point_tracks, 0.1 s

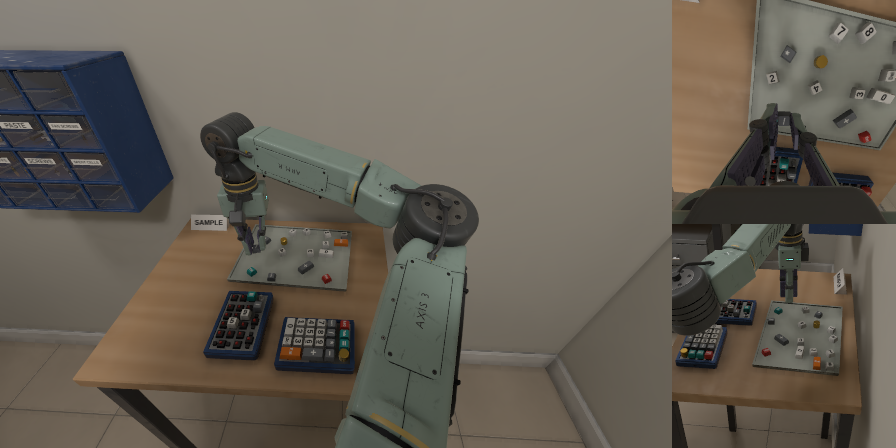R -181 42 647, 0 77 64, 100 -5 6, 16. Base. Camera 510, 0 -78 -62
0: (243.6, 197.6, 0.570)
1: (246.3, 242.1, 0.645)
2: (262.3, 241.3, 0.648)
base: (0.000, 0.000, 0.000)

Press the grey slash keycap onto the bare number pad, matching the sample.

0: (230.7, 219.4, 0.516)
1: (236.3, 265.6, 0.591)
2: (251.4, 265.5, 0.591)
